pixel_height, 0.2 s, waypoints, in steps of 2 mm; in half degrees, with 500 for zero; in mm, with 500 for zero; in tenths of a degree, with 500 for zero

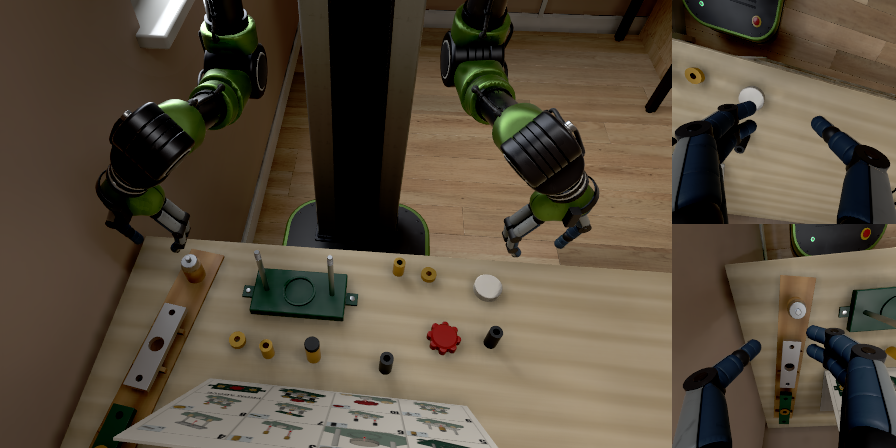R -310 643 451, 0 100 0, 100 0 -9, 50, tips 0 -34 145, 12 33 147, -12 33 147. L 324 670 451, 0 100 0, 100 0 6, 60, tips 0 39 145, 12 -38 146, -12 -38 146. Base. Camera 1542, -2 80 59, 100 2 0

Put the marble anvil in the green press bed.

R156237449500500500501t500500500i500499500m500499500 L495274400500518500501t500500500i500500500m500500500 B501500500
